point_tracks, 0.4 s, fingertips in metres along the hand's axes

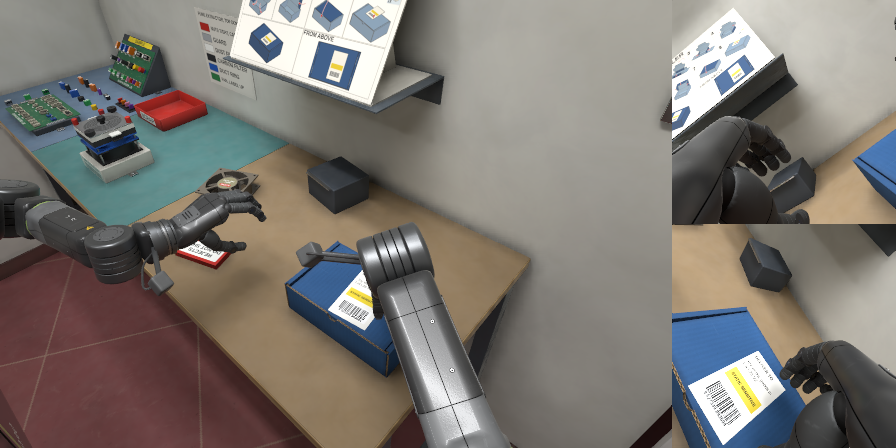R 72 105 667, 3 71 70, 15 -70 70, 70, tips 15 4 124, 21 89 125, 4 89 126, -13 89 122, -28 92 108. L -159 12 760, 58 24 78, -53 84 13, 50, tips 15 -14 124, 21 -79 125, 4 -79 125, -12 -80 121, -28 -82 109. Base. Camera 643, -3 -77 -64
0: (383.2, 236.6, 0.583)
1: (377.5, 311.8, 0.635)
2: (381.6, 266.7, 0.699)
3 thumb: (0.015, 0.004, 0.124)
4 index: (0.021, 0.089, 0.125)
5 middle: (0.004, 0.089, 0.126)
6 ring: (-0.013, 0.089, 0.122)
7 little: (-0.028, 0.092, 0.108)
10: (192.8, 212.4, 0.666)
11: (238.7, 245.3, 0.765)
12: (257.7, 213.3, 0.756)
13 thumb: (0.015, -0.014, 0.124)
14 index: (0.021, -0.079, 0.125)
15 middle: (0.004, -0.079, 0.125)
16 ring: (-0.012, -0.080, 0.121)
17 little: (-0.028, -0.082, 0.109)
base: (0.000, 0.000, 0.000)

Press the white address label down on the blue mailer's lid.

0: (362.1, 238.9, 0.648)
1: (355.9, 308.9, 0.695)
2: (367.6, 270.1, 0.759)
4 index: (0.021, 0.090, 0.125)
6 ring: (-0.012, 0.089, 0.122)
7 little: (-0.028, 0.091, 0.109)
10: (192.5, 212.3, 0.667)
11: (238.5, 245.1, 0.765)
12: (257.4, 213.2, 0.756)
13 thumb: (0.015, -0.015, 0.124)
15 middle: (0.004, -0.080, 0.125)
